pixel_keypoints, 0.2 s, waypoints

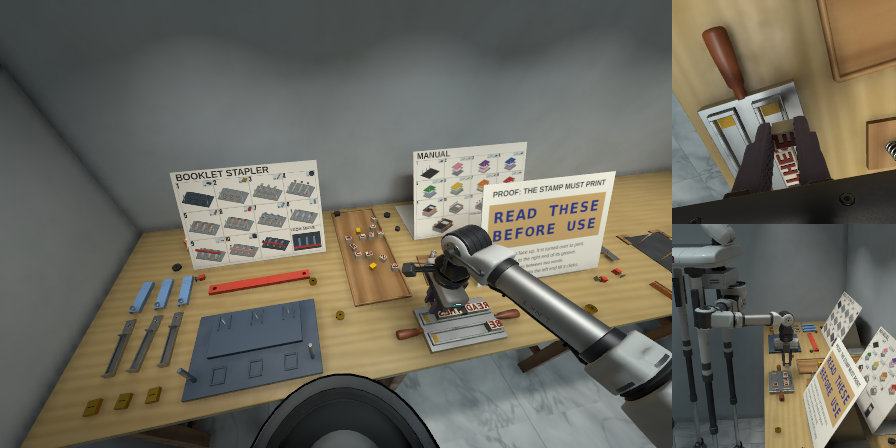R 240 201 590, 0 72 69, -10 -69 72, 19. Base. Camera 1420, 0 -73 -69

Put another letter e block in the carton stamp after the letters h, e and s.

R614584488599630500595619477 B500500500
